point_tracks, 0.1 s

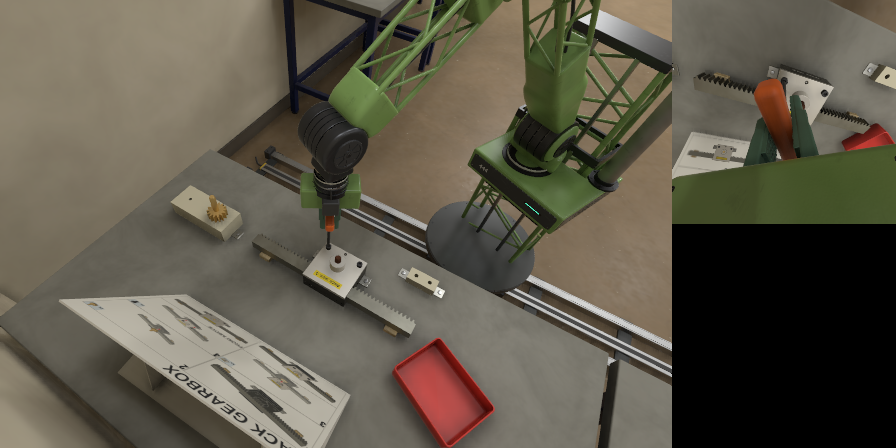R -15 4 771, -4 59 81, 100 1 4, 17. Base. Camera 763, 4 -59 -81
0: (329.6, 187.6, 0.675)
1: (319.6, 224.8, 0.771)
2: (336.7, 225.0, 0.772)
base: (0.000, 0.000, 0.000)

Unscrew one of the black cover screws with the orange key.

0: (329.9, 187.7, 0.675)
1: (324.0, 223.7, 0.773)
2: (332.8, 226.3, 0.770)
